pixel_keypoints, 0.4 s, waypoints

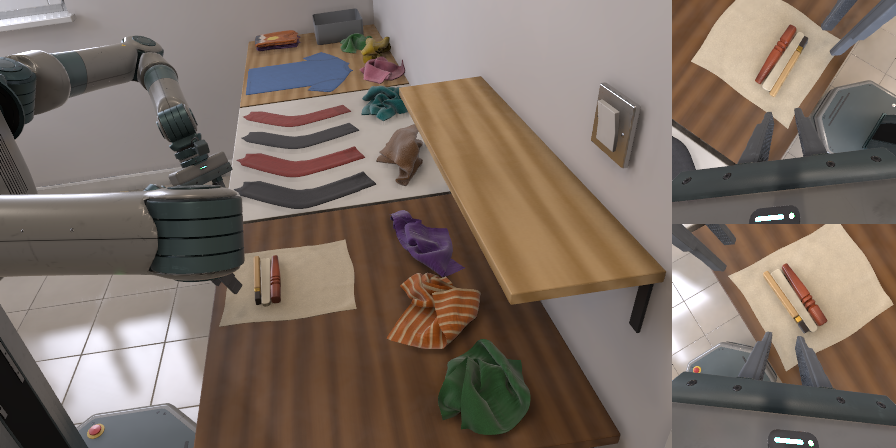R -224 119 1114, 30 55 78, 82 27 -51, 40. L -248 12 1249, 37 89 25, -69 45 -57, 36. Base. Camera 1528, -11 -82 -56

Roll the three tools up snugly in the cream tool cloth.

R364566512388605505402624500 L376471500394548509408527513 B500500500
